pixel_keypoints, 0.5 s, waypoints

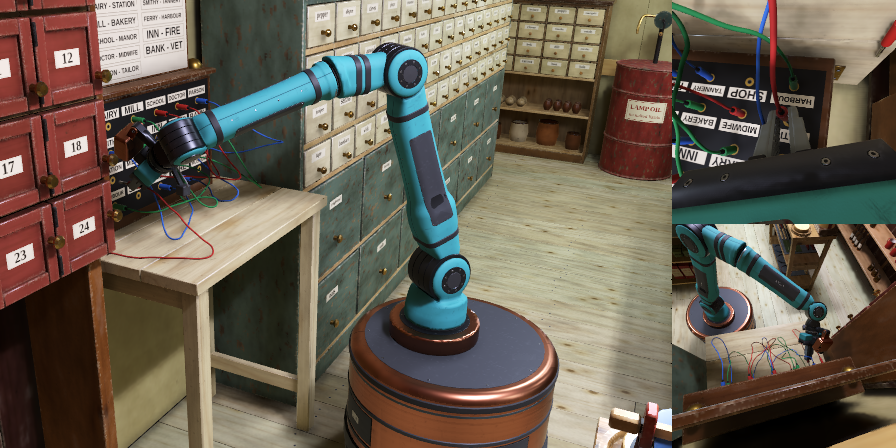R -472 -98 1676, -63 36 69, -39 62 -68, 12. Camera 678, 4 -93 -36

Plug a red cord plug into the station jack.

R321404503301432500296439505
